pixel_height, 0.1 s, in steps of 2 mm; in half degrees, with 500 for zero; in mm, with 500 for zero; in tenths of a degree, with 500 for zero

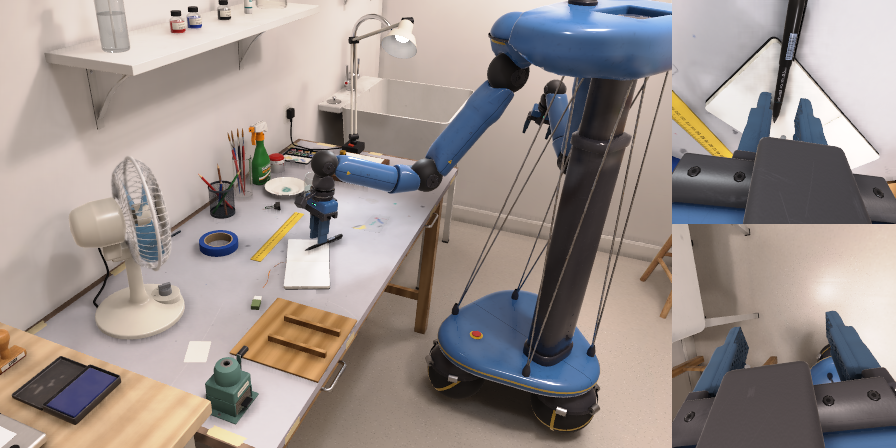R 824 799 2240, -2 90 43, 94 16 -30, 80. L -33 852 1465, -7 100 -6, 62 0 -78, 26. Base. Camera 1660, 1 48 87, 100 -2 0

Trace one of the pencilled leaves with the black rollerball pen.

R535131430 L318238397500500500498 B500500500
